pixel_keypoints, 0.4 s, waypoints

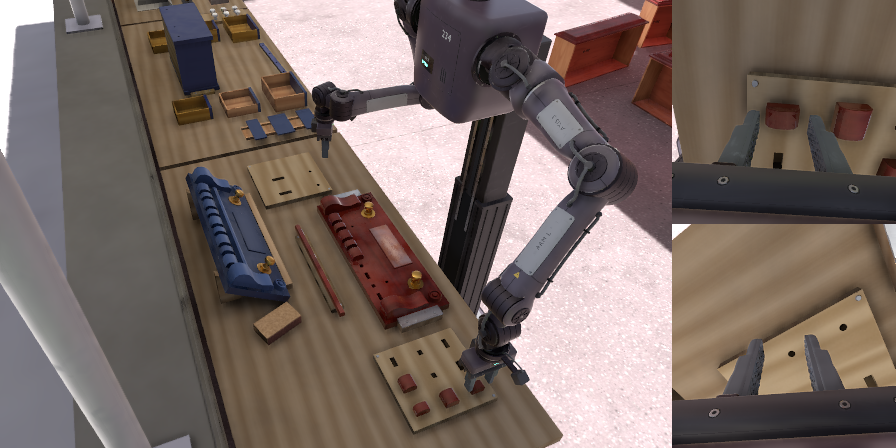R -35 -248 1783, -1 73 68, -7 68 -73, 37. L 325 357 1208, -1 73 68, -93 25 -28, 44. Base. Camera 1137, 1 -73 -68

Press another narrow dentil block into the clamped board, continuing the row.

R489343500 L652687501629738501653725501
